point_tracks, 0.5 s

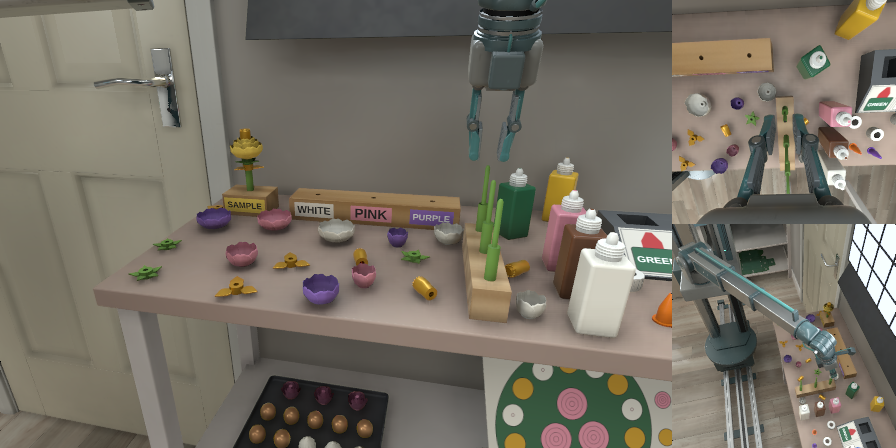R 197 -100 552, 7 80 60, 97 7 -22, 22. Base. Camera 1077, -1 -92 -38
0: (503.6, 47.9, 0.480)
1: (471.4, 144.8, 0.556)
2: (506.0, 145.9, 0.547)
base: (0.000, 0.000, 0.000)

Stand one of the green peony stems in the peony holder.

0: (500.7, 82.2, 0.494)
1: (469.7, 172.1, 0.570)
2: (503.4, 173.6, 0.561)
